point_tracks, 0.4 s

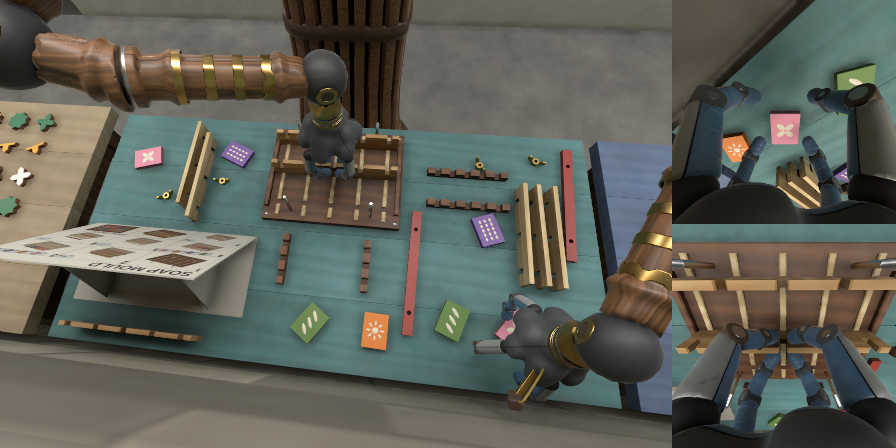R -5 -141 808, 6 33 94, 62 72 -30, 27, tips 0 -24 178, 22 -2 178, -1 23 178, -22 2 178. L 356 242 672, 6 33 94, -100 5 5, 94, tips 0 57 179, 57 0 179, 0 -57 179, -57 0 179. Base. Camera 1604, -6 -33 -94
0: (329.1, 135.2, 0.695)
1: (326.9, 157.7, 0.815)
2: (339.0, 170.7, 0.801)
3: (0.000, -0.024, 0.178)
4: (0.022, -0.002, 0.178)
5: (-0.001, 0.023, 0.178)
6: (-0.022, 0.002, 0.178)
10: (544.8, 344.5, 0.559)
11: (484.1, 345.2, 0.674)
12: (542.7, 343.1, 0.669)
13: (0.000, 0.057, 0.179)
14: (0.057, 0.000, 0.179)
15: (0.000, -0.057, 0.179)
16: (-0.057, 0.000, 0.179)
base: (0.000, 0.000, 0.000)

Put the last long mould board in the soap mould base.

0: (325.4, 131.7, 0.654)
1: (323.2, 154.9, 0.775)
2: (336.7, 170.7, 0.759)
3: (0.000, -0.026, 0.178)
4: (0.026, 0.000, 0.179)
5: (0.000, 0.026, 0.178)
6: (-0.025, 0.001, 0.179)
10: (544.8, 344.5, 0.559)
11: (484.0, 345.2, 0.674)
12: (542.7, 343.0, 0.669)
